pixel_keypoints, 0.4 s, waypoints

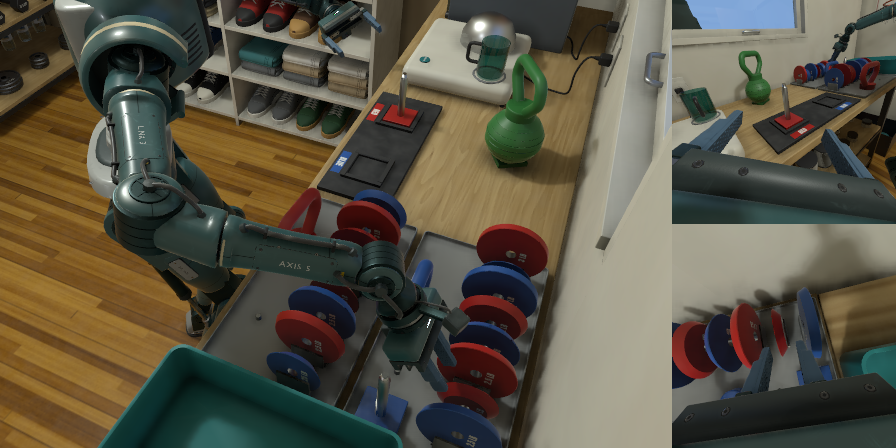R 156 215 817, 48 74 47, -41 66 -63, 34. L 61 -488 1484, 51 69 -52, -82 57 -6, 110. Base. Camera 1712, 0 -69 -72

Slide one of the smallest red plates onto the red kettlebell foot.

R590677548626729545617774547 L499191500
